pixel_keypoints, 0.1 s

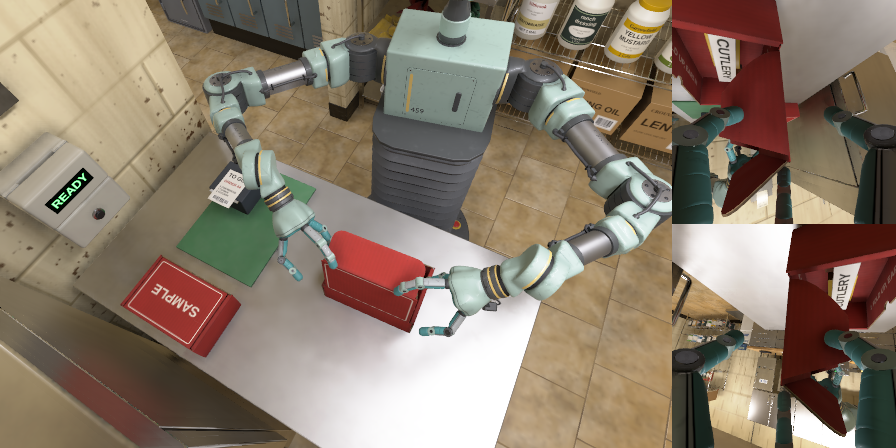R -35 83 841, 52 83 20, 85 -51 -10, 100, tips 0 -58 147, 51 29 146, -50 29 146. L 165 160 783, -75 33 57, 25 94 -23, 100, tips 0 58 146, 50 -30 147, -50 -29 147. Base. Camera 985, -7 -48 -88

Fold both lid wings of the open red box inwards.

R454487500462574500505535500i499501500m500500500 L634594500588659500570573500t500500501i499498500m500500500 B500500500
